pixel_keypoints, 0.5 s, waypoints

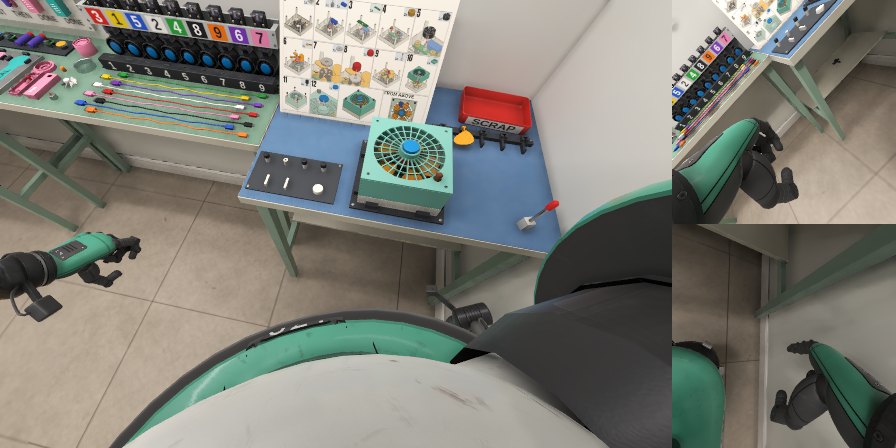R 321 324 754, -22 80 56, 72 -26 64, 87, tips 17 28 107, 24 120 118, 5 140 114, -9 40 66, -21 39 60. L -454 92 565, -2 45 89, -42 81 -41, 16, tips 17 -25 106, 17 -69 108, 7 -44 74, -10 -40 66, -21 -39 59. Base. Head -15 59. Camera 1337, 2 -46 -89

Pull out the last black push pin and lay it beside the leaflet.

R637623439607678445622650443t499501500i497502499m500498501r500500500l500500500 L222516411272561429284543426t500500500i500500500m500500499r500500500l500500500
